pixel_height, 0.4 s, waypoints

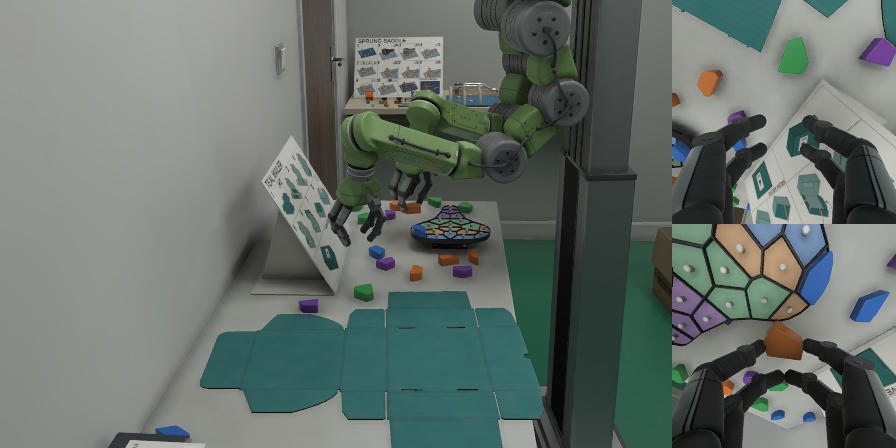R 160 665 2028, -17 97 17, -73 0 -69, 37, tips 18 -26 146, 18 27 146, -18 8 141, -18 -8 141. L 22 646 1744, -8 97 22, -92 1 -39, 39, tips 19 28 146, 18 -28 146, -18 -28 146, -18 28 147. Base. Camera 769, -1 34 94, 100 3 0

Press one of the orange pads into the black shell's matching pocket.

R428209094499530500485t500516495i500478493m500499500r500501500 L346241115498499500500t500500500i500500500m500501501r500499500 B500500500
